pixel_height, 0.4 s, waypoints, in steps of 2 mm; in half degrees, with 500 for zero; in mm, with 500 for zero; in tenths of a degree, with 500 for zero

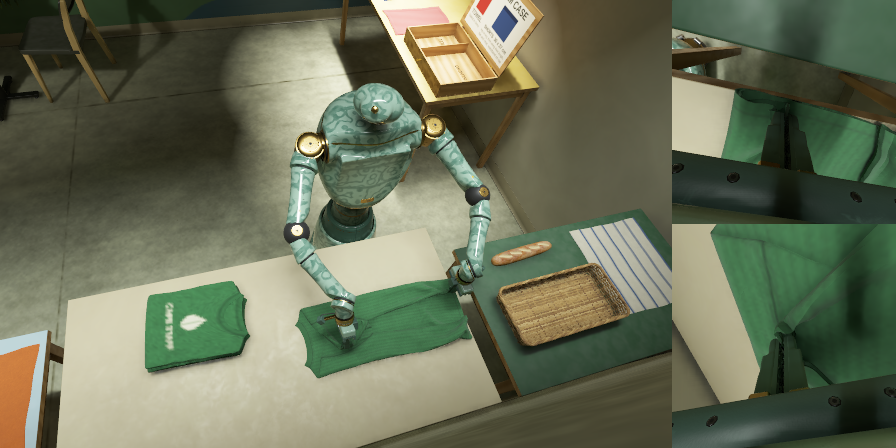R 149 1448 347, 12 87 -48, -24 49 84, 3. L 598 1461 580, 0 100 0, 26 0 -97, 2. Base. Camera 2293, 7 86 51, 100 -8 0

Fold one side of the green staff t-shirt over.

R345349417494500499498 L452290414500500500498 B500500500
